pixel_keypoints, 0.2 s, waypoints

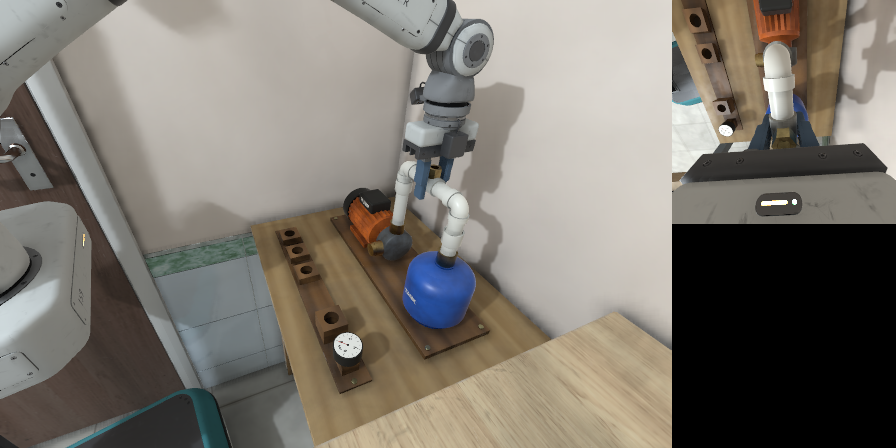R 171 -63 557, -1 83 56, 93 -20 31, 32. Base. Camera 514, 1 -82 -57

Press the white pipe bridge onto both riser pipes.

R602370528585466535594463517 B500500500
